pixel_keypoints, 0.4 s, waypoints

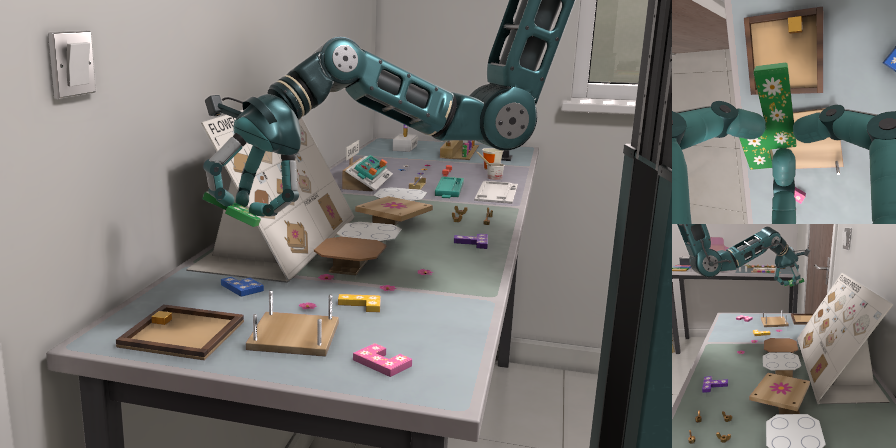R -132 -20 1025, -35 92 15, 72 16 68, 25, tips 0 -25 137, 15 9 137, -17 10 136. Base. Camera 449, 1 -96 -28

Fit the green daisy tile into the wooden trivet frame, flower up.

R434355500396474505413479495t500510493i495492494m504493496 B578503541
